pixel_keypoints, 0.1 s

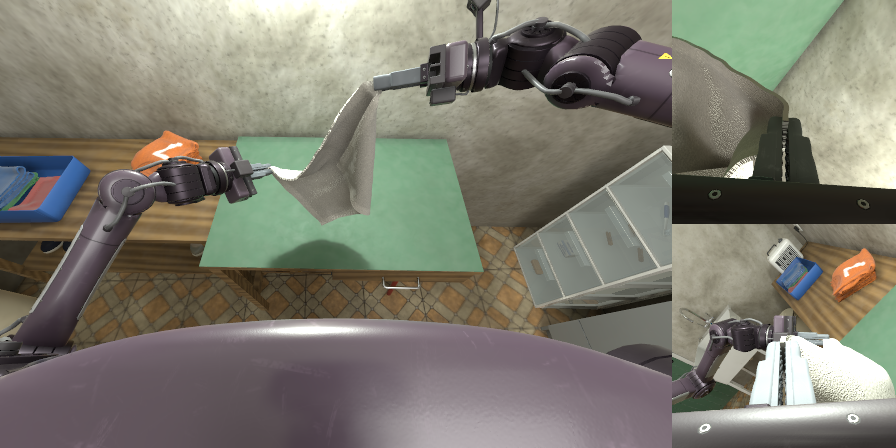R 76 -235 420, -96 1 29, 28 -31 91, 3. L -173 -134 622, 52 -29 80, -38 -92 -9, 3. Base. Head 0 60. Camera 760, 0 -50 -87

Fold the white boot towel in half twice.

R617285550542299545543299531 L381422492421411500424419500 B500500500 E500500
